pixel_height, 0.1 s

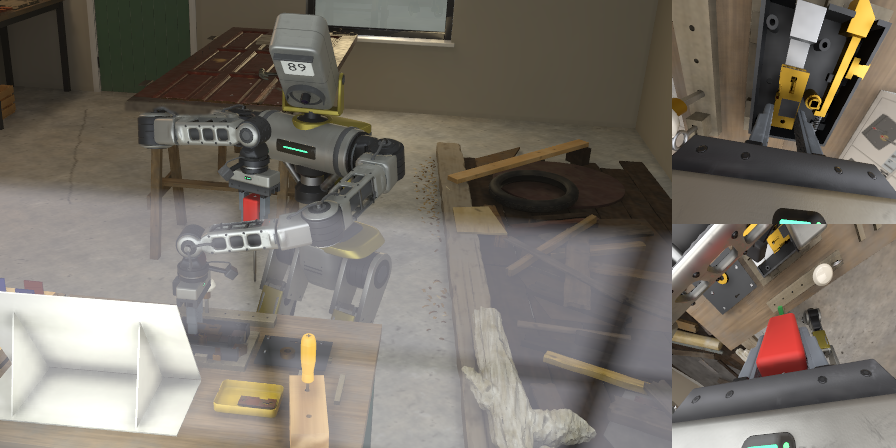R -163 756 1783, 0 100 0, -87 0 49, 42. L -289 974 1668, 0 100 0, -14 0 -99, 30. Base. Camera 1027, 1 39 92, 100 -3 0

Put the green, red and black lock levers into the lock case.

R254217272500500500490 L195325048500500500470 B500500500
